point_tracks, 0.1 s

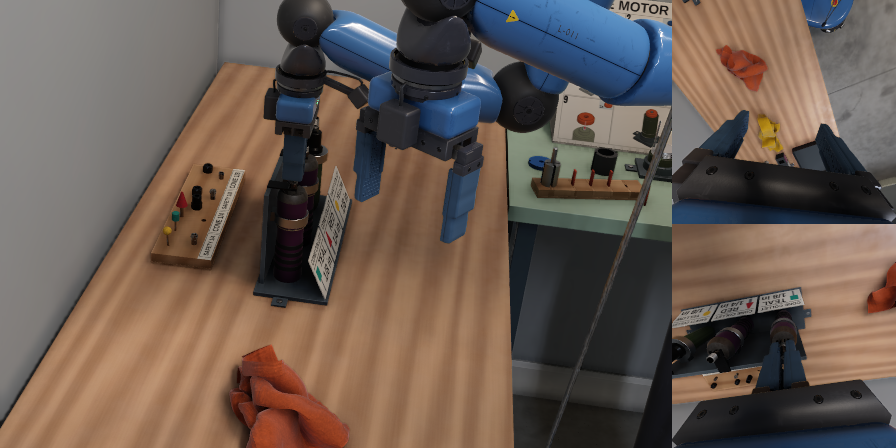R -60 -78 1521, -9 86 50, -12 49 -86, 8. L 71 -17 1021, -8 86 50, 75 38 -54, 94. Base. Camera 881, 8 -86 -50
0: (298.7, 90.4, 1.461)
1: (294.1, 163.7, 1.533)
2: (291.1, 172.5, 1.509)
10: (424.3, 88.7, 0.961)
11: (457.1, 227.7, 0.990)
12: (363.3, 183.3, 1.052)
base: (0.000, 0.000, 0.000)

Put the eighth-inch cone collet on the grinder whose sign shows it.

0: (298.8, 90.3, 1.462)
1: (295.7, 162.2, 1.539)
2: (291.6, 174.4, 1.505)
10: (423.5, 88.5, 0.961)
11: (456.4, 227.5, 0.990)
12: (362.6, 183.1, 1.052)
